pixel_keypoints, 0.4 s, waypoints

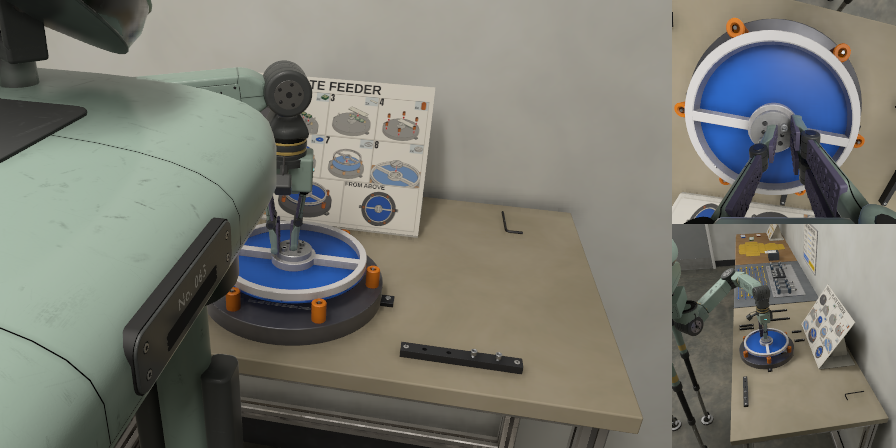R -83 23 1025, -5 89 45, -100 -3 -3, 16. Base. Camera 589, 4 -89 -45

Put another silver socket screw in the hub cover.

R447417500452518504441522496 B500500500
